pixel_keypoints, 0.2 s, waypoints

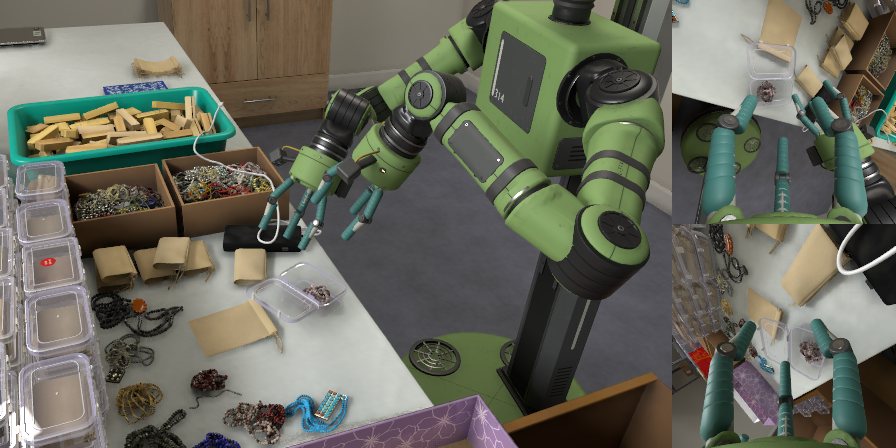R -85 17 1066, -46 89 2, 5 0 100, 70. L 7 -16 952, -54 66 53, -82 -54 -16, 70. Camera 688, 5 -84 -54

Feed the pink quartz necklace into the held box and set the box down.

R469385501433480497442482506
